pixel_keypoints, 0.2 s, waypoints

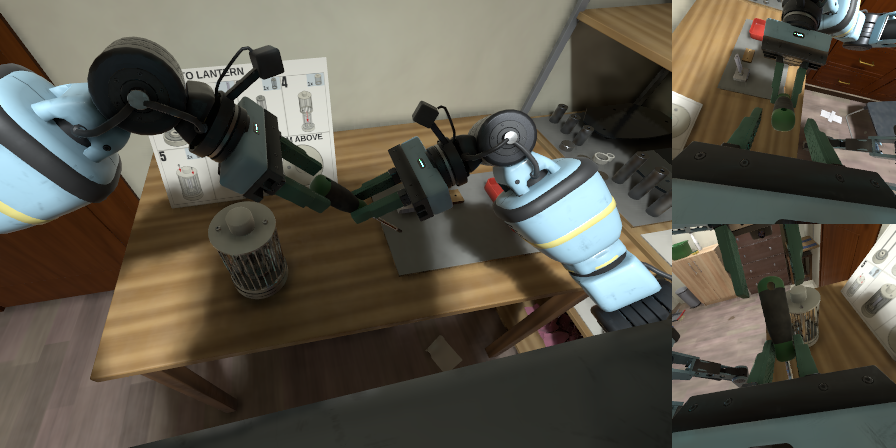R 33 -27 458, -88 41 25, -18 -77 61, 27. L -28 -53 405, 69 34 64, 18 78 -61, 60. Base. Head -12 52. Camera 1338, 0 -61 -79

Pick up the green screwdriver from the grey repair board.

R597418500524488503517457496 L426396577503483573494429552 B500500500 E503500
